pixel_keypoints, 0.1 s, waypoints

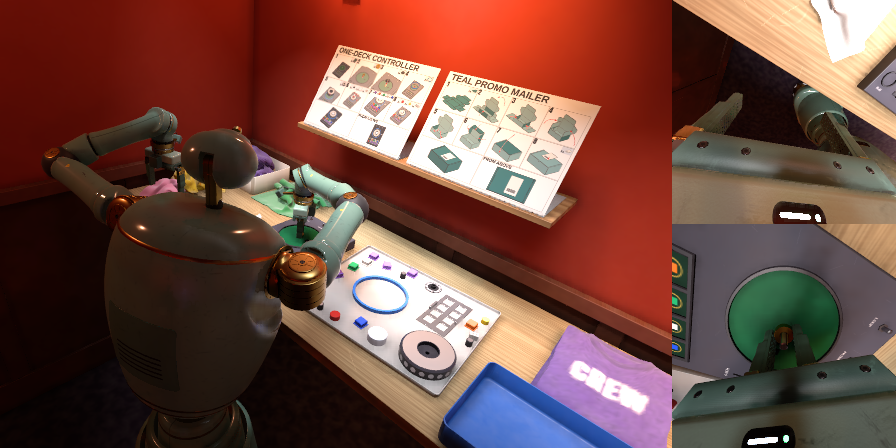R -125 30 1493, -12 86 49, 8 -48 87, 24. L -546 -122 1374, -12 86 49, 90 30 -31, 110. Base. Camera 826, 11 -86 -49

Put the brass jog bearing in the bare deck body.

R466466500462518496464506504 L327389500346450500315434500 B500500500
